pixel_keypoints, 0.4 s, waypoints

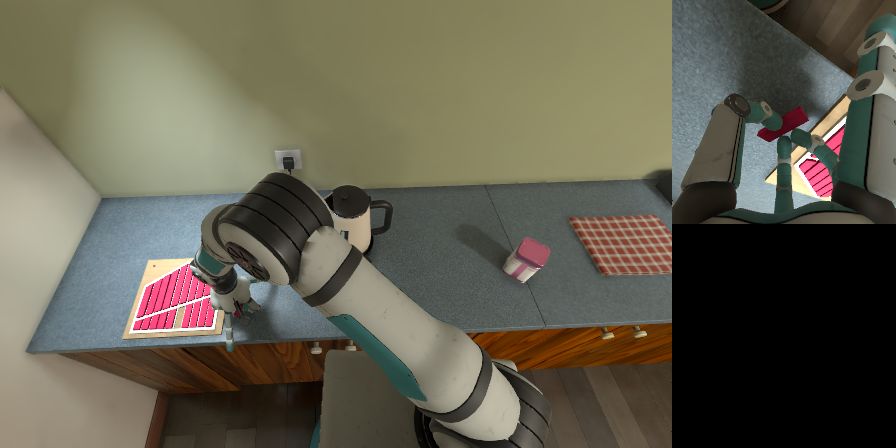R -268 231 901, 1 57 82, -93 -29 21, 17, tips 0 -17 133, 110 -36 132, 9 13 133, -9 13 132, -105 -34 136. Base. Camera 904, 0 -59 -81

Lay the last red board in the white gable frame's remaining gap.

R343601476365627482356625475t500501499i501500499m500500500r500499500l496499497
